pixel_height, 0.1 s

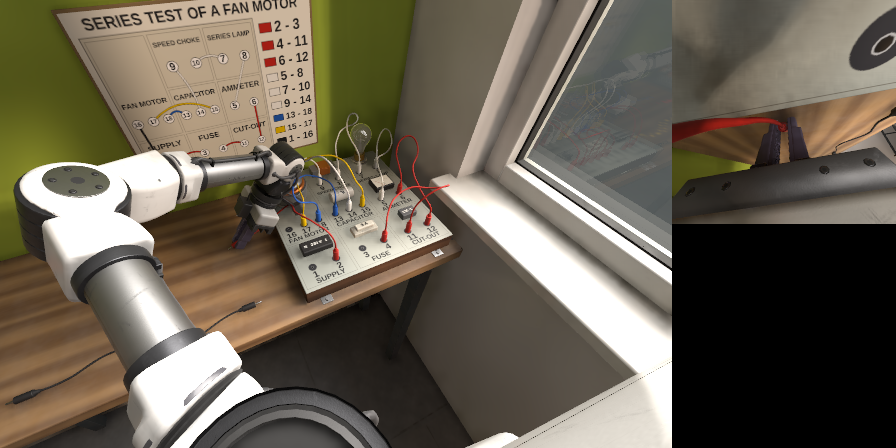R -226 552 452, -54 79 -29, 48 0 -88, 12. Base. Camera 567, 0 74 68, 100 0 0

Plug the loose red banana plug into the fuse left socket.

R239241014500500500488 B500500500
